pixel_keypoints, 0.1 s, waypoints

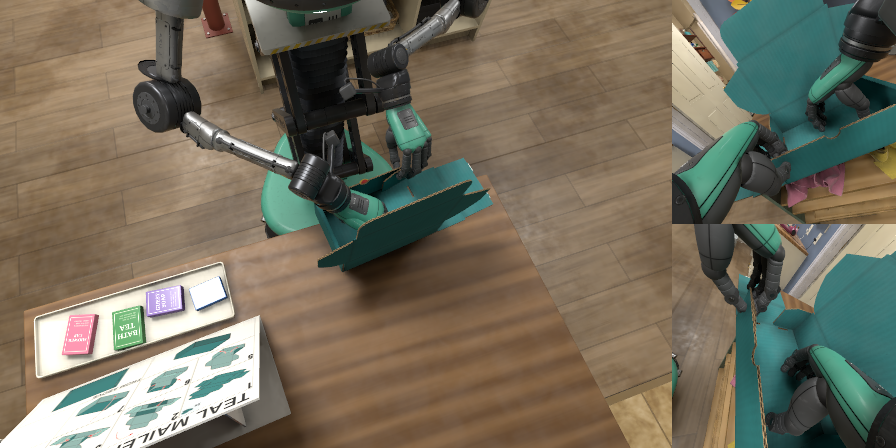R 60 -3 842, 0 37 93, 98 18 -7, 63, tips 14 6 124, 21 84 125, 4 85 125, -13 86 122, -28 88 109. L 135 -118 845, -2 63 77, -49 -68 54, 1, tips 14 -44 120, 20 -60 124, 4 -61 123, -13 -62 121, -27 -63 109. Base. Camera 1598, 1 -37 -93

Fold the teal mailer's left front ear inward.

R528465517508494515542503515t501503501i501500500m500501500r500500500l500500500 L566350500556416497560421502t505483492i500518493m500506498r500505500l500504500 B500500499
